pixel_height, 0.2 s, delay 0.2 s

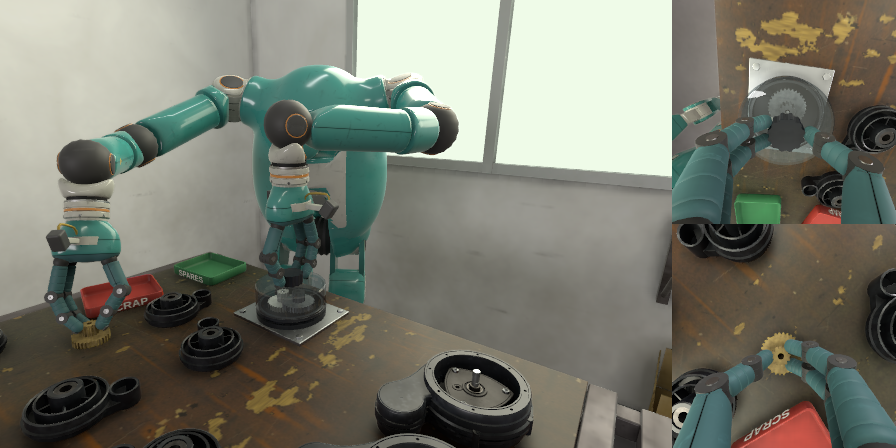R -364 295 518, 5 94 -33, -99 0 -15, 12, tips 0 -20 146, 12 9 147, -12 9 147. L -71 249 595, 0 100 1, -54 0 -84, 33, tips 0 29 145, 12 -21 147, -12 -21 147. Base. Camera 325, 0 27 96, 100 -1 0

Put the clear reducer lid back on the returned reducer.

R086315037500500500488t500507498i500497498m500494498 L291273074499593501480t500471489i500522491m500522491
